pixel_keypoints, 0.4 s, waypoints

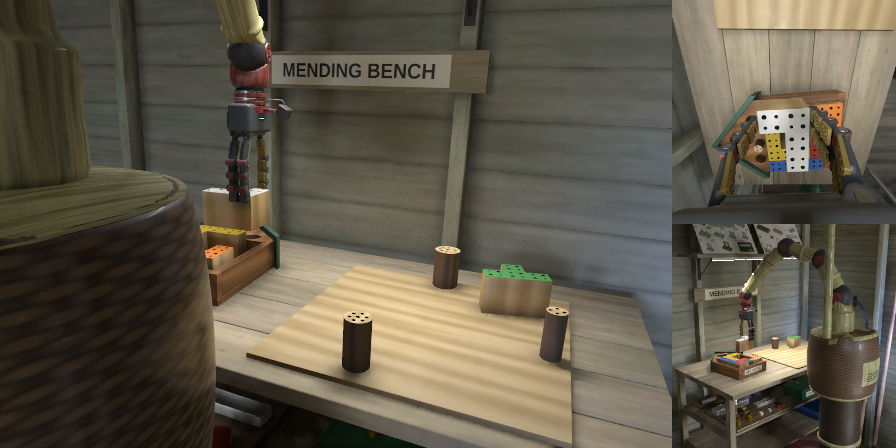R -179 -71 1036, -3 97 25, -37 22 -90, 78. Base. Camera 1240, 3 -97 -26

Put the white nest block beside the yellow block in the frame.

R406371526416450521396459531 B500500500
